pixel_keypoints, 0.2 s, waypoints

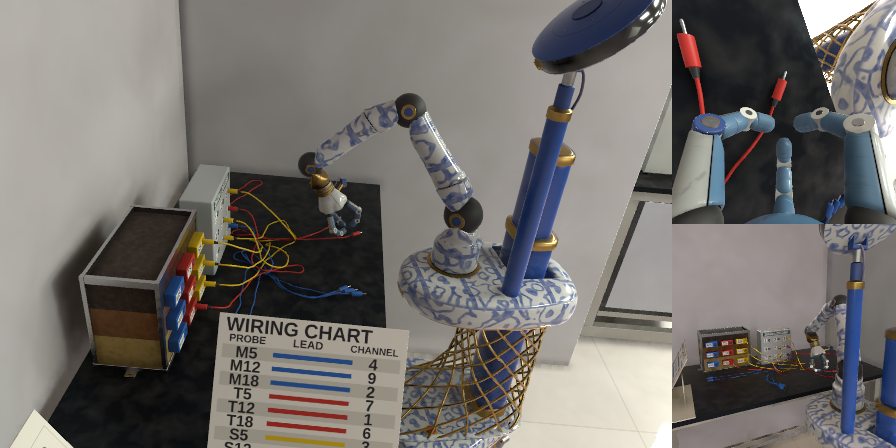R 36 14 1864, 44 76 49, 47 27 -84, 25, tips 0 -20 133, 18 10 133, -17 10 132. Base. Camera 990, 7 -86 -50

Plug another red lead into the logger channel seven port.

R495463501509503501515508506t500501499i500500500m500500500 B500500500
